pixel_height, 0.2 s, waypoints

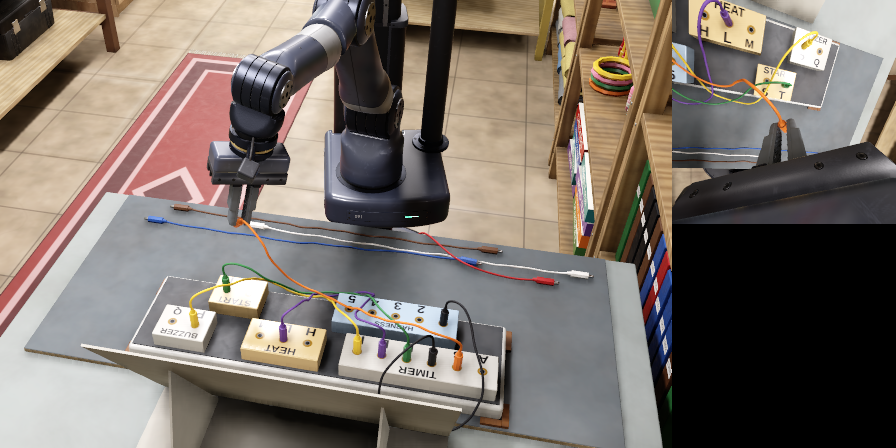R -144 723 885, -21 98 -7, -93 -22 -30, 11. Base. Camera 1022, 0 64 77, 100 -1 0

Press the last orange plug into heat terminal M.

R243228305476512492489 B500500500
